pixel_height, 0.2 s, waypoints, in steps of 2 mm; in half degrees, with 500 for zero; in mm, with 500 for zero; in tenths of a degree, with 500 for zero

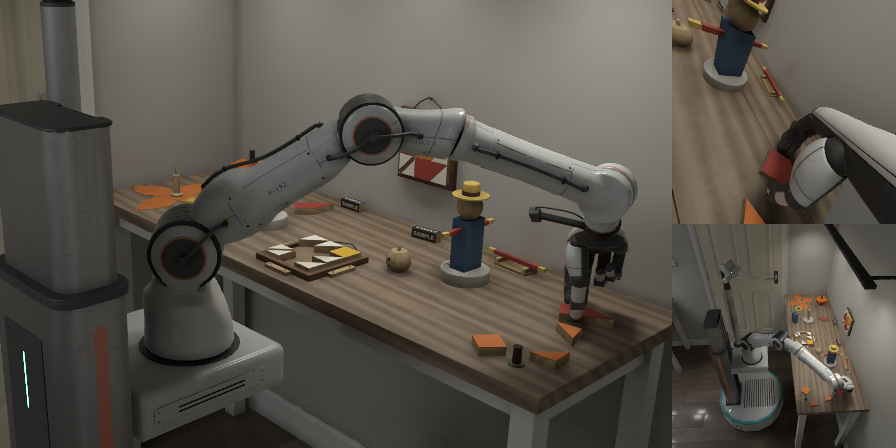R 473 668 1561, -1 100 -1, 25 1 97, 59, tips 22 26 176, 33 106 178, 9 106 178, -14 57 94, -30 55 85. Base. Camera 1499, 1 32 95, 100 -3 0

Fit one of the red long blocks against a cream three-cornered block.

R575306412500500500478t500512500i500488500m500488500r500501499l500500500
